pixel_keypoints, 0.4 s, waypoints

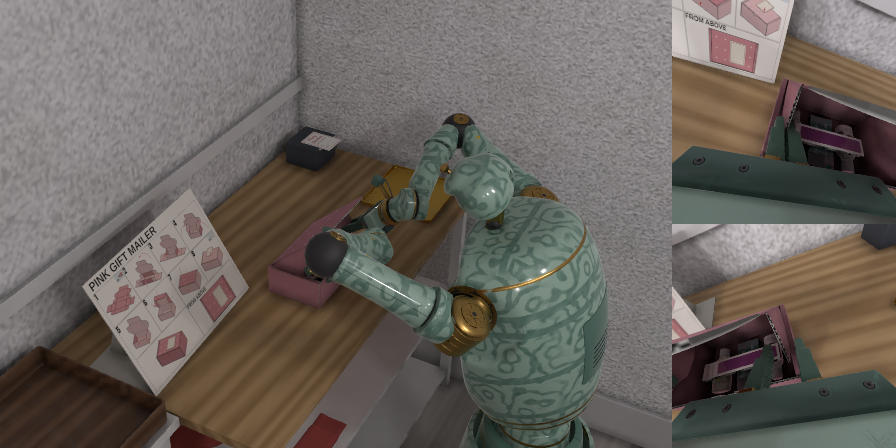R 39 5 2379, -71 25 66, 52 -44 73, 30. L -62 110 2244, -71 26 65, 43 -57 70, 2. Base. Camera 2276, 1 -82 -57

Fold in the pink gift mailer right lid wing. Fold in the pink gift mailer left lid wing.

R566439510529478505537466506 L509548500475562499473569501 B500500500
